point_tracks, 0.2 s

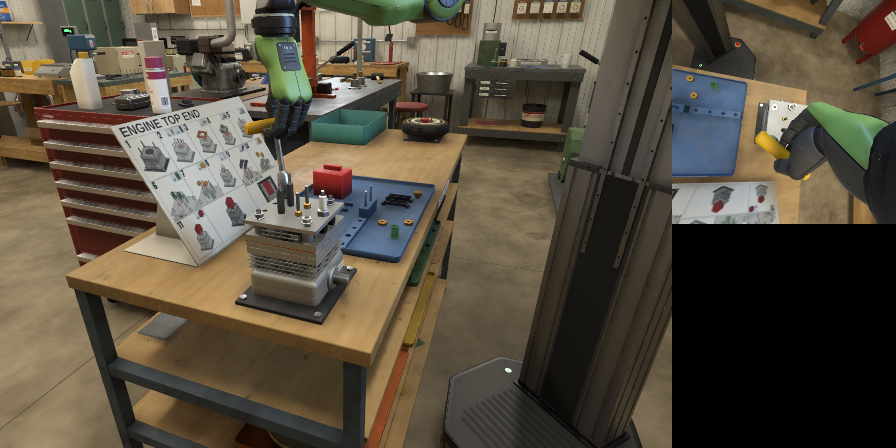R -98 -168 701, -38 56 73, 54 78 -31, 14, tips 14 31 124, 20 60 125, 4 60 125, -13 59 122. Base. Camera 1240, -1 -91 -42
0: (299.7, 61.5, 0.613)
1: (271.4, 115.1, 0.707)
2: (281.6, 129.4, 0.696)
3: (0.014, 0.031, 0.124)
4: (0.020, 0.060, 0.125)
5: (0.004, 0.060, 0.125)
6: (-0.013, 0.059, 0.122)
base: (0.000, 0.000, 0.000)

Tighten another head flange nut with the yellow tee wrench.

0: (287.8, 63.9, 0.603)
1: (275.3, 119.2, 0.706)
2: (278.8, 128.0, 0.697)
3: (0.014, 0.049, 0.118)
4: (0.020, 0.052, 0.122)
5: (0.004, 0.055, 0.123)
6: (-0.012, 0.056, 0.120)
